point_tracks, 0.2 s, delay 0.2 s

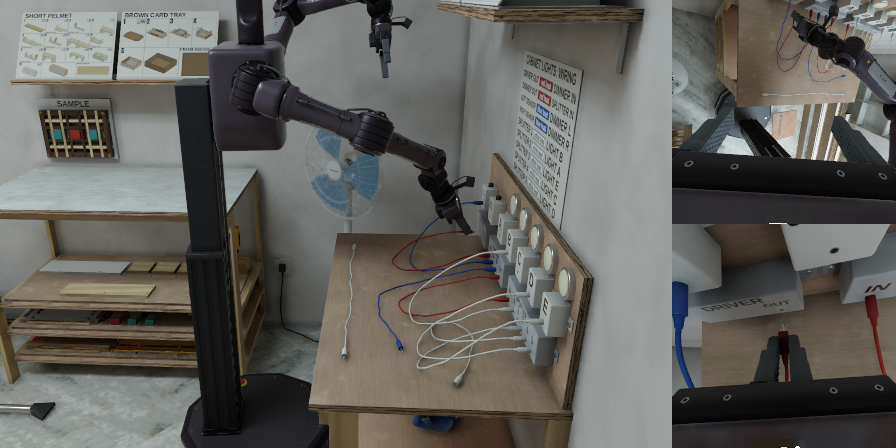R 394 15 1746, 56 72 42, -6 54 -84, 10. L 162 -505 1857, 10 99 -14, -3 -14 -99, 110. Base. Camera 1622, -1 -93 -37
0: (446.3, 198.9, 1.696)
1: (464.6, 225.4, 1.759)
2: (465.9, 230.8, 1.733)
10: (381.2, 30.8, 1.874)
11: (386.3, 57.4, 1.793)
12: (384.2, 73.8, 1.922)
base: (0.000, 0.000, 0.000)

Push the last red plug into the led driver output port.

0: (448.5, 207.8, 1.711)
1: (467.0, 234.4, 1.770)
2: (467.8, 238.1, 1.753)
10: (381.2, 30.8, 1.873)
11: (386.3, 57.4, 1.792)
12: (384.2, 73.8, 1.921)
